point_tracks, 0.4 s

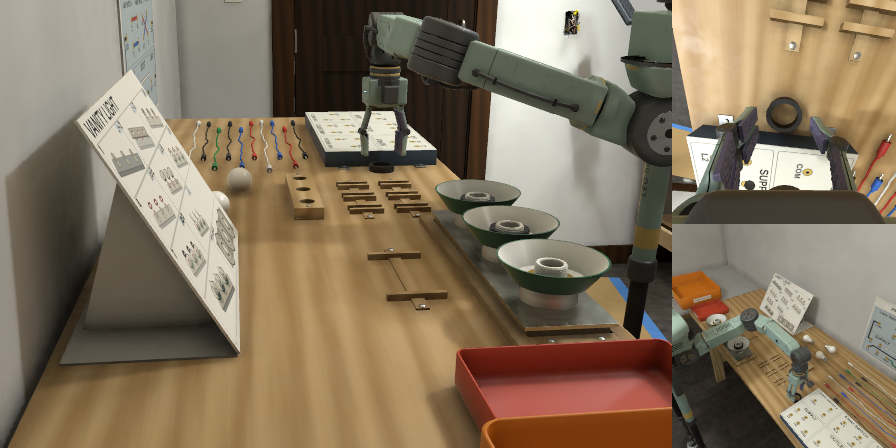R 100 -164 1635, -1 95 31, -97 7 -25, 67. Base. Camera 1253, 1 -95 -31
0: (383.5, 90.0, 1.598)
1: (400.8, 145.5, 1.645)
2: (362.3, 147.1, 1.624)
base: (0.000, 0.000, 0.000)

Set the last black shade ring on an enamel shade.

0: (382.6, 99.0, 1.605)
1: (399.8, 154.0, 1.652)
2: (361.5, 155.7, 1.631)
